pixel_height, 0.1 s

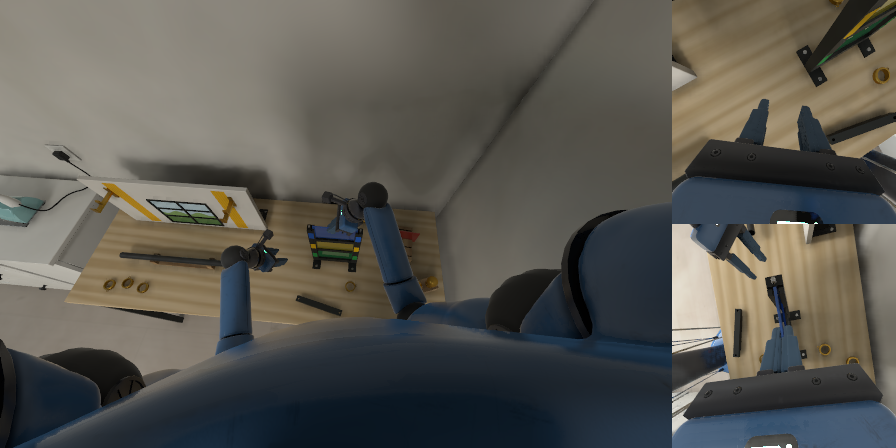R -13 705 364, -47 88 5, 9 -1 100, 3. L -212 858 325, 35 87 35, 70 0 -71, 42. Base. Camera 989, 0 88 48, 100 0 0

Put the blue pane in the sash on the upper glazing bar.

R331229275500500500523 L278256131 B500500500
